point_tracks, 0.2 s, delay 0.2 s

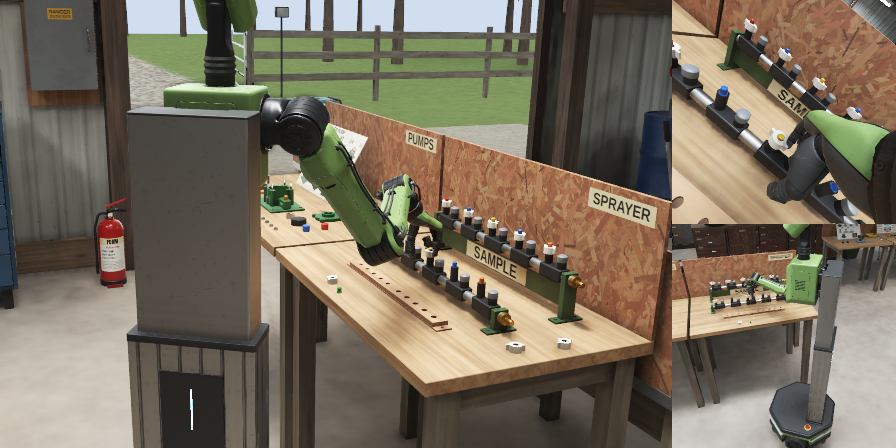R 241 82 2128, -2 96 27, 86 -12 50, 38, tips 15 12 124, 14 86 125, 6 43 74, -10 40 66. Base. Camera 743, 2 -96 -27
0: (424.8, 210.5, 2.095)
1: (414.3, 254.2, 2.113)
2: (431.1, 251.2, 2.142)
3: (0.015, 0.012, 0.124)
4: (0.014, 0.086, 0.125)
5: (0.006, 0.043, 0.074)
6: (-0.010, 0.040, 0.066)
base: (0.000, 0.000, 0.000)

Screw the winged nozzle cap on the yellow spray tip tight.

0: (415.1, 209.6, 2.107)
1: (405.9, 253.2, 2.124)
2: (420.4, 249.9, 2.155)
4: (0.016, 0.078, 0.126)
